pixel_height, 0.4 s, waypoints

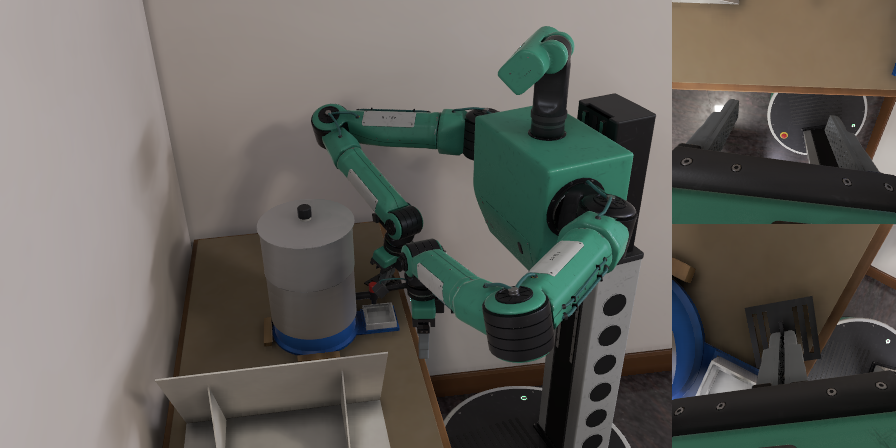R 59 1074 1529, -23 94 25, 75 0 67, 3. L 123 1018 1218, -1 100 0, 5 0 100, 92. Base. Camera 1150, -3 51 86, 100 6 0

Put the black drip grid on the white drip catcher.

R395287081500416500497 L421337132500500500500 B500500500
